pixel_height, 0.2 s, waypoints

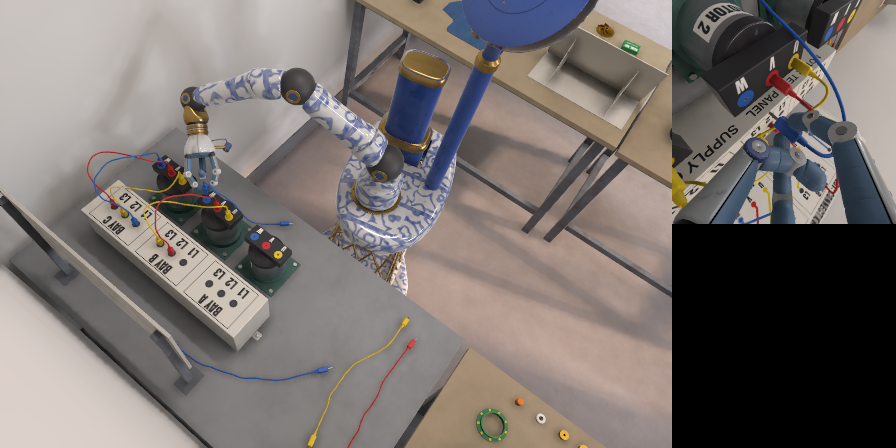R -273 1277 806, 15 50 -85, 8 -87 -49, 20, tips 0 28 100, 15 5 146, -10 3 142. Base. Camera 1488, 7 87 48, 100 -8 0

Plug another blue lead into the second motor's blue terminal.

R202188211500500500485i485497493m513498493 B500501500
